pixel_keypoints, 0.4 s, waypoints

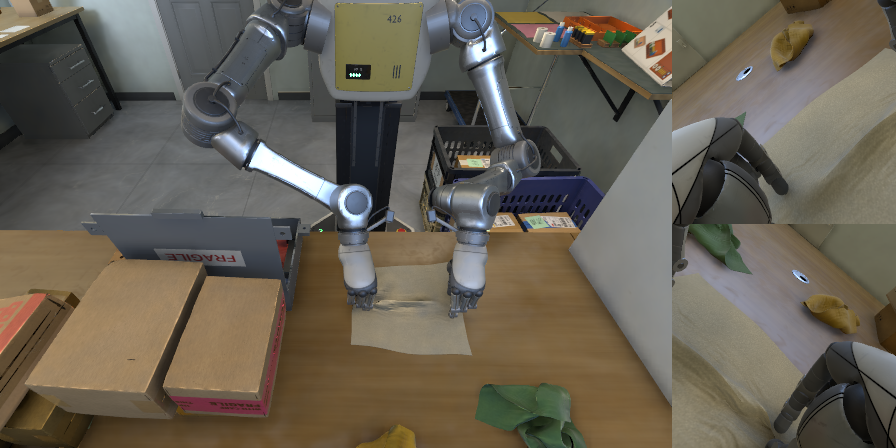R 62 175 783, 1 73 69, 11 68 -72, 0, tips 17 38 132, 18 62 133, 7 47 70, -11 45 62. L 260 176 777, 1 73 69, 15 -68 72, 26, tips 14 -21 134, 16 -80 135, 7 -47 80, -11 -44 72. Base. Camera 682, -1 -72 -69

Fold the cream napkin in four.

R529565499525608502527623496t499502501i499498501m500502498r500501498 L626567502612606499614628505t500497500i500497500m500500500r500500500 B500500500
